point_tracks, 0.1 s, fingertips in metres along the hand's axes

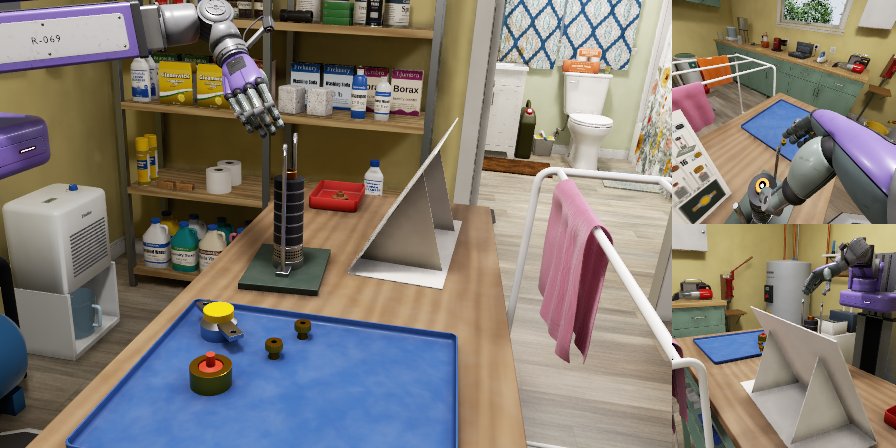R -109 -188 1076, 48 81 34, 9 34 -94, 77, tips 15 2 122, 21 93 121, 4 94 123, -12 94 120, -28 93 103. Base. Camera 503, 5 -94 -34
0: (240.0, 59.5, 1.036)
1: (275.1, 115.0, 1.121)
2: (274.9, 124.2, 1.031)
3 thumb: (0.015, 0.002, 0.122)
4 index: (0.021, 0.093, 0.121)
5 middle: (0.004, 0.094, 0.123)
6 ring: (-0.012, 0.094, 0.120)
7 little: (-0.028, 0.093, 0.103)
base: (0.000, 0.000, 0.000)

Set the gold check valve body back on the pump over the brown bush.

0: (253.5, 55.8, 0.999)
1: (283.1, 115.4, 1.086)
2: (291.2, 122.4, 1.001)
3 thumb: (0.015, 0.004, 0.122)
4 index: (0.021, 0.088, 0.122)
5 middle: (0.004, 0.091, 0.122)
6 ring: (-0.012, 0.091, 0.120)
7 little: (-0.028, 0.091, 0.104)
